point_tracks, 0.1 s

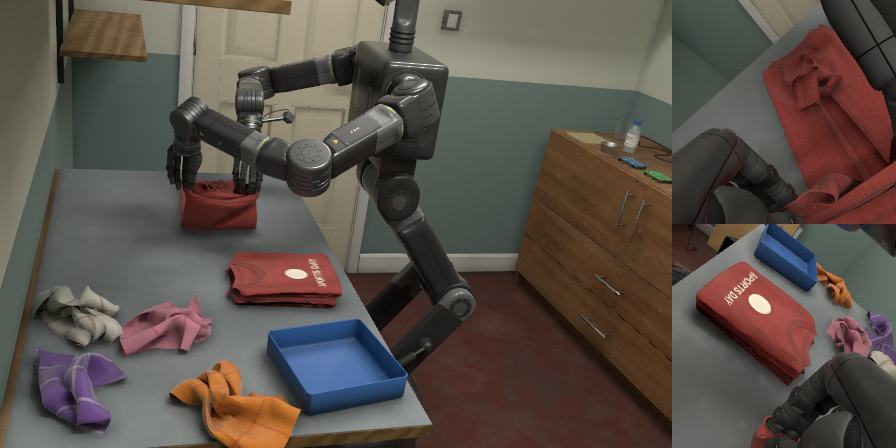R -207 -90 1779, -12 94 33, 21 35 -91, 0, tips 15 40 124, 21 53 126, 5 49 126, -13 47 122, -28 49 109. L -358 -92 1740, -11 94 33, 25 35 -90, 0, tips 15 -40 125, 21 -53 126, 4 -51 126, -13 -47 121, -28 -49 109. Base. Camera 784, 13 -91 -40
0: (256.7, 140.7, 1.739)
1: (252.3, 186.1, 1.788)
2: (253.1, 188.5, 1.770)
3: (0.015, 0.040, 0.124)
4: (0.021, 0.053, 0.126)
5: (0.005, 0.049, 0.126)
6: (-0.013, 0.047, 0.122)
7: (-0.028, 0.049, 0.109)
10: (191.5, 137.7, 1.700)
11: (189.5, 186.6, 1.731)
12: (189.0, 184.2, 1.749)
13: (0.015, -0.040, 0.125)
14: (0.021, -0.053, 0.126)
15: (0.004, -0.051, 0.126)
16: (-0.013, -0.047, 0.121)
17: (-0.028, -0.049, 0.109)
base: (0.000, 0.000, 0.000)

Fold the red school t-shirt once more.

0: (255.8, 129.4, 1.753)
1: (251.8, 175.0, 1.801)
2: (252.7, 177.1, 1.782)
3: (0.021, 0.077, 0.103)
4: (0.019, 0.029, 0.115)
5: (0.005, 0.036, 0.119)
6: (-0.013, 0.048, 0.122)
10: (191.5, 125.8, 1.714)
11: (189.4, 174.7, 1.742)
12: (188.9, 172.5, 1.761)
13: (0.021, -0.084, 0.101)
14: (0.019, -0.026, 0.113)
15: (0.005, -0.038, 0.119)
